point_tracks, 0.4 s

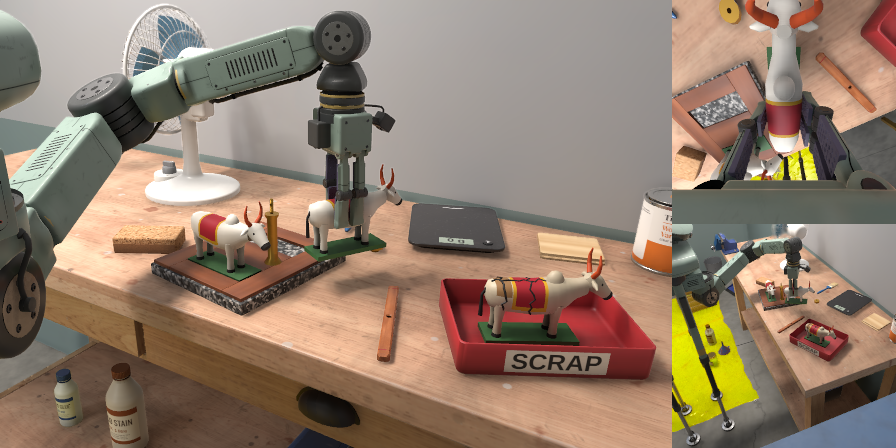R 7 -22 867, -1 94 35, 49 31 -82, 38. Base. Camera 417, 2 -93 -36
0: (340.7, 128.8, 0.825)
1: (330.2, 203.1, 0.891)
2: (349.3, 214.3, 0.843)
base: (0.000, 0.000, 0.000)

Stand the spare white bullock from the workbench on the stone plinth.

0: (335.7, 113.8, 0.893)
1: (336.2, 183.6, 0.959)
2: (333.7, 192.9, 0.913)
